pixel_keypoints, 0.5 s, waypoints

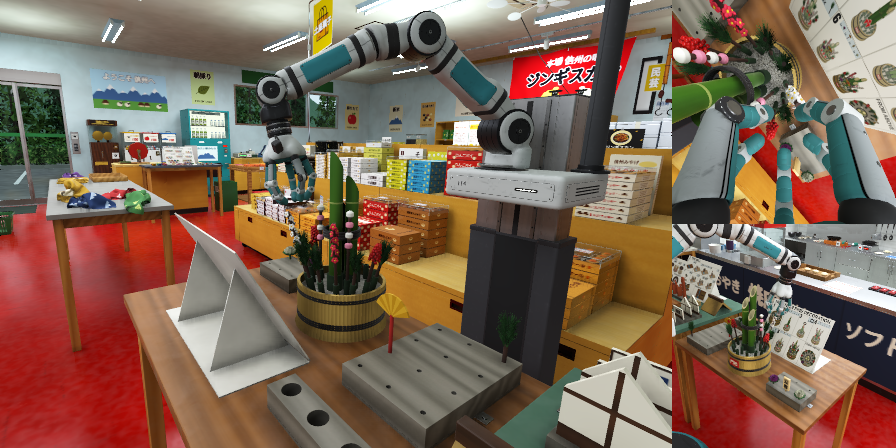R -106 -67 913, 19 97 13, -59 1 81, 47, tips 0 -32 146, 30 -10 147, 18 26 147, -19 26 147, -31 -10 147. Base. Camera 1190, 2 -98 -22

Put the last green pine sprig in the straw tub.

R457377361479459373455461374t500497500i503499500m502503500r498501500l497499500 B500500500
